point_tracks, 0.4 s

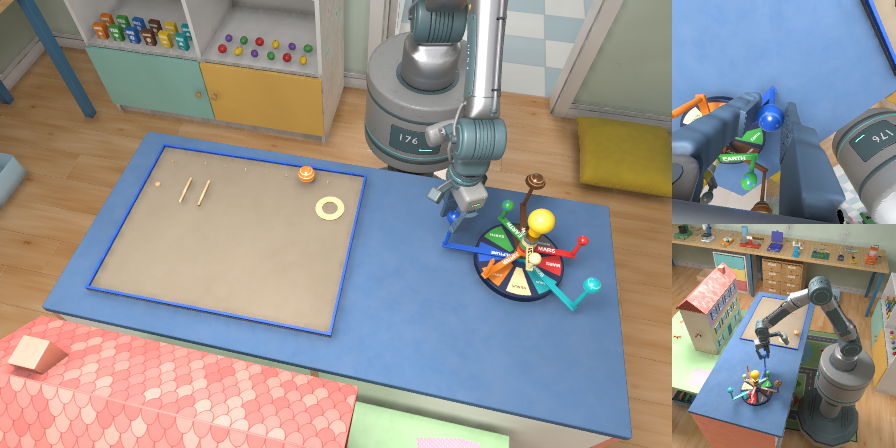R 246 -23 1066, -1 50 87, -30 -83 47, 29. Base. Camera 1009, -1 -56 -83
0: (461.1, 180.6, 0.962)
1: (453.0, 221.5, 1.054)
2: (443.9, 203.1, 1.078)
base: (0.000, 0.000, 0.000)

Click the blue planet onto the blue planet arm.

0: (460.8, 181.1, 0.962)
1: (454.0, 223.7, 1.053)
2: (442.9, 201.1, 1.081)
